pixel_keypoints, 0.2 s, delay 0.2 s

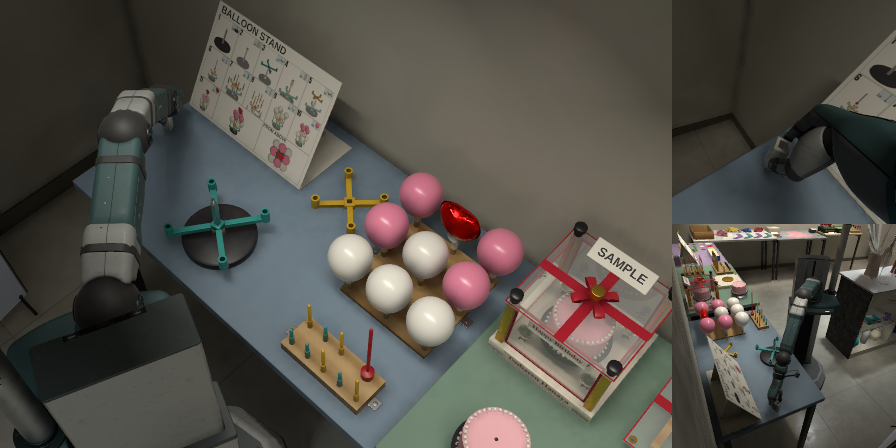R -439 -277 2097, -27 48 83, 32 -77 55, 8, tips 15 32 124, 16 66 126, 6 44 71. Base. Camera 1597, 1 -58 -82

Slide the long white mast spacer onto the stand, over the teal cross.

R341305499330344501333337499t500501500i500498500m500500501 B500500500
